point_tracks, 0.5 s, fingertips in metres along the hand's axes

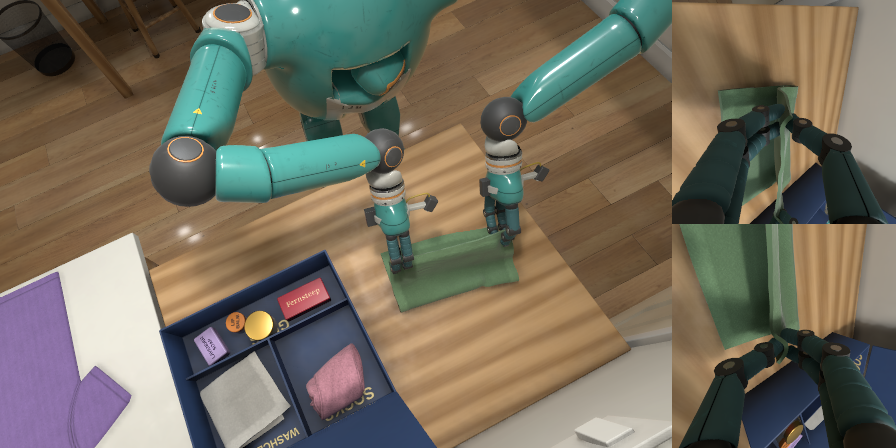R 121 74 791, 20 82 54, 14 52 -84, 0, tips 0 -8 146, 12 5 146, -12 7 148. L 325 24 798, 20 84 50, 12 49 -86, 0, tips 0 7 147, 12 -6 147, -12 -6 147. Base. Camera 852, -9 -38 -92
0: (389.7, 209.2, 0.726)
1: (396.5, 258.1, 0.800)
2: (399.3, 264.3, 0.783)
3 thumb: (0.000, -0.008, 0.146)
4 index: (0.012, 0.005, 0.146)
5 middle: (-0.012, 0.007, 0.148)
10: (502.5, 180.1, 0.737)
11: (504.9, 237.9, 0.789)
12: (500.0, 232.6, 0.806)
13 thumb: (0.000, 0.007, 0.147)
14 index: (0.012, -0.006, 0.147)
15 middle: (-0.012, -0.006, 0.147)
base: (0.000, 0.000, 0.000)

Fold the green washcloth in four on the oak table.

0: (382.1, 200.2, 0.789)
1: (391.0, 250.1, 0.851)
2: (393.3, 254.9, 0.833)
3 thumb: (0.000, 0.005, 0.140)
4 index: (0.012, -0.003, 0.143)
5 middle: (-0.012, -0.006, 0.143)
10: (489.7, 175.7, 0.789)
11: (494.9, 232.2, 0.831)
12: (490.5, 228.0, 0.849)
13 thumb: (0.000, -0.008, 0.139)
14 index: (0.012, 0.004, 0.142)
15 middle: (-0.012, 0.005, 0.142)
